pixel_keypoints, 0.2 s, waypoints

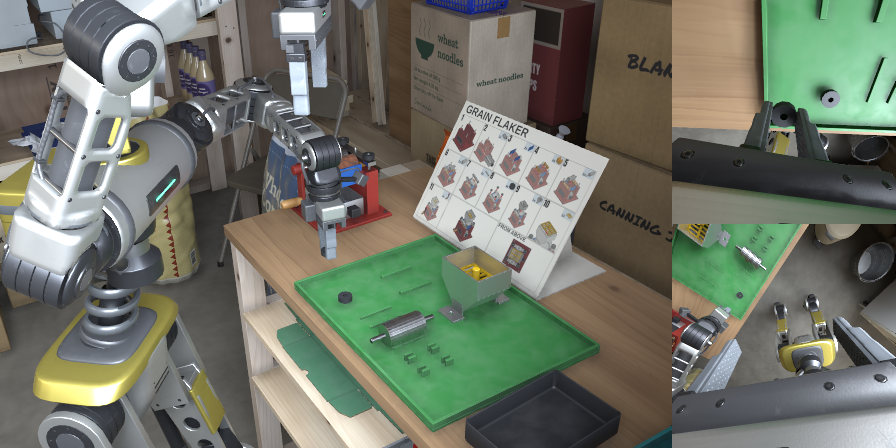R -35 -186 1000, 5 88 48, -18 48 -86, 110. L -16 50 1438, 5 88 48, 32 44 -84, 28. Base. Camera 817, -5 -88 -48

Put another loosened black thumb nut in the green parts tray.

R469171500 L491490502494572509493564494
